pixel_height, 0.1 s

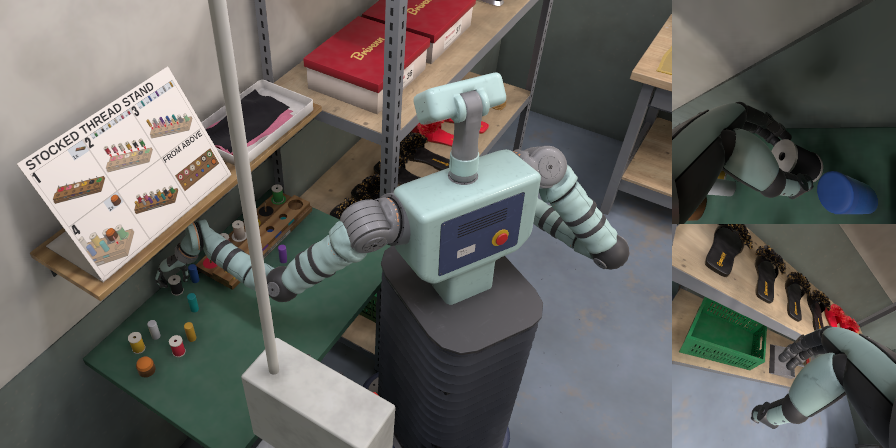R 452 1534 1512, 0 100 0, -44 0 90, 55, tips 13 5 105, 18 73 105, 3 73 106. L -498 1500 1281, 1 100 0, 98 -1 22, 43, tips 13 -12 105, 18 -67 106, 4 -67 105. Base. Camera 1544, -2 71 71, 100 2 0

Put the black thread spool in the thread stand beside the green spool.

R490226009500500500501t500500500i500501500m500500500 L174280043500500500491t500495500i500505500m500505500 B500500500
